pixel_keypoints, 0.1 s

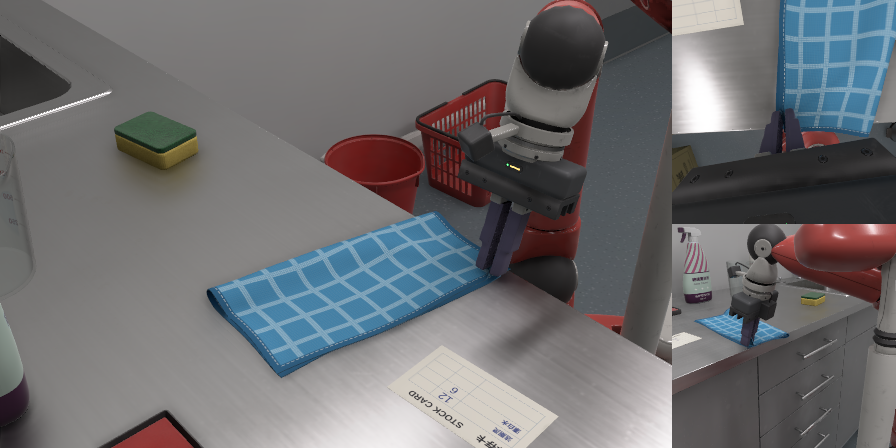R 162 37 875, -22 90 38, -76 -40 51, 6. Camera 1452, -2 -83 -56

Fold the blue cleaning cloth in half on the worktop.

R693394498667563500650549497
